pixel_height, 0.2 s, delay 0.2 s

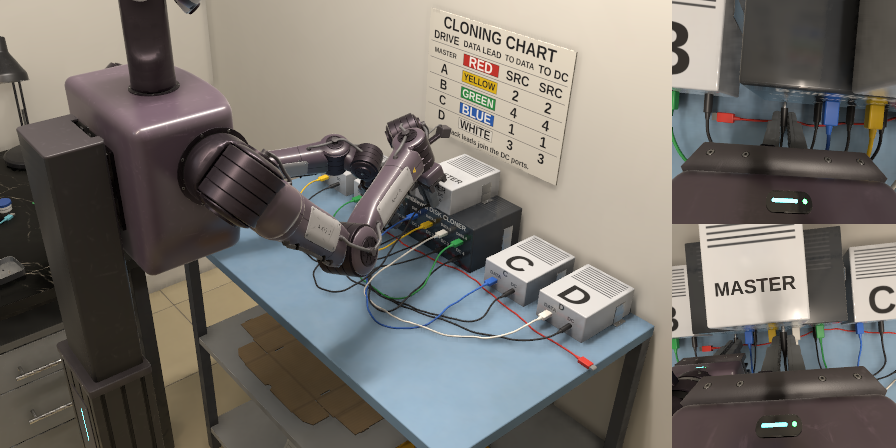R 205 839 1496, 34 91 25, 60 0 -80, 9. L 130 954 1596, 33 91 25, 61 0 -80, 10. Base. Camera 995, -1 52 86, 100 1 0

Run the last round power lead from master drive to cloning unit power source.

R435197156501500500491 L397219041500500500490 B500500500
